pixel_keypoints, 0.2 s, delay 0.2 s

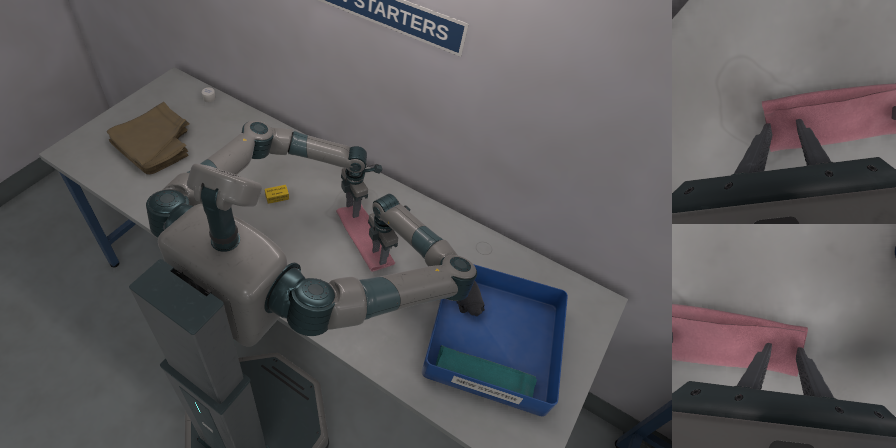R 153 110 1878, -2 63 78, 40 72 -57, 45. L 63 -56 2005, -2 63 78, 40 72 -57, 45. Base. Camera 1565, 2 -63 -78

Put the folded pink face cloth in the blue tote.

R545515502538536502546556502 L517445501519486501512468501 B500500500
